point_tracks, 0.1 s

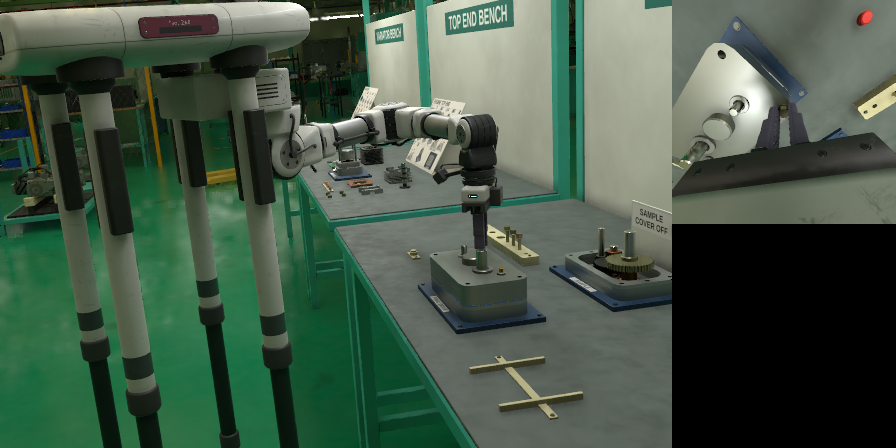R 296 35 1429, 9 97 23, 39 -25 89, 13. Base. Camera 1309, -9 -97 -23
0: (477.6, 182.6, 1.401)
1: (478.3, 242.6, 1.414)
2: (481.7, 238.2, 1.444)
base: (0.000, 0.000, 0.000)

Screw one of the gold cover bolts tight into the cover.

0: (477.6, 182.7, 1.401)
1: (477.6, 243.7, 1.407)
2: (482.5, 237.4, 1.450)
